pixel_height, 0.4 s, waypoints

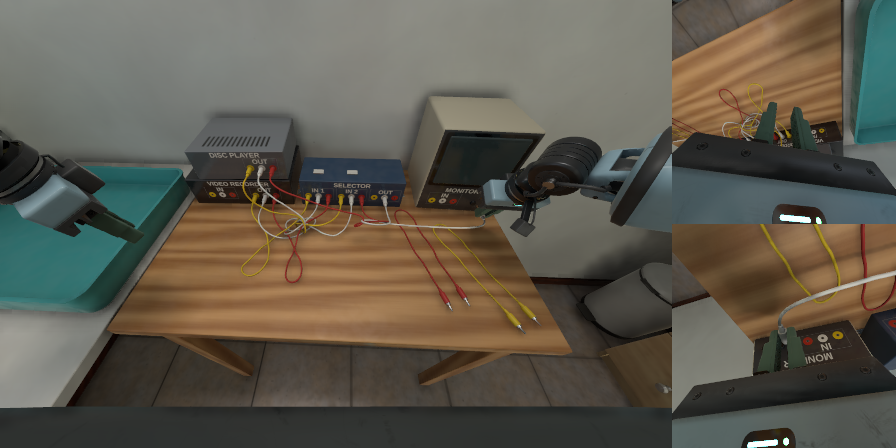R 369 402 391, 2 92 40, -100 -1 8, 10. L -336 278 230, 14 97 20, -82 0 57, 21. Base. Head 0 49. Camera 482, 0 75 66, 100 0 0

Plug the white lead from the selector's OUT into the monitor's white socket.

R481210072500492499490 L126229204 B500500500
